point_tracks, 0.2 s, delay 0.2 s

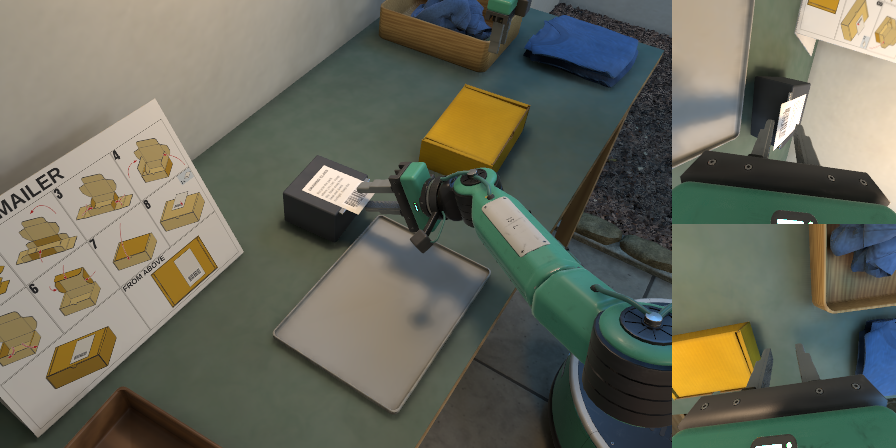R 345 -387 1309, -1 67 74, 51 -63 58, 34. L 58 -47 1061, -78 -4 63, -37 -77 -51, 30. Base. Camera 838, 1 -67 -74
0: (509.2, -12.5, 1.220)
1: (492.3, 47.3, 1.293)
2: (501.4, 35.7, 1.324)
10: (428.9, 196.7, 0.986)
11: (363.3, 184.3, 1.048)
12: (373.2, 207.2, 1.074)
base: (0.000, 0.000, 0.000)

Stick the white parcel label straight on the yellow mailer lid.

0: (509.2, -12.5, 1.220)
1: (492.4, 47.3, 1.293)
2: (501.4, 35.6, 1.324)
10: (428.9, 196.9, 0.987)
11: (365.9, 191.5, 1.057)
12: (369.9, 200.7, 1.067)
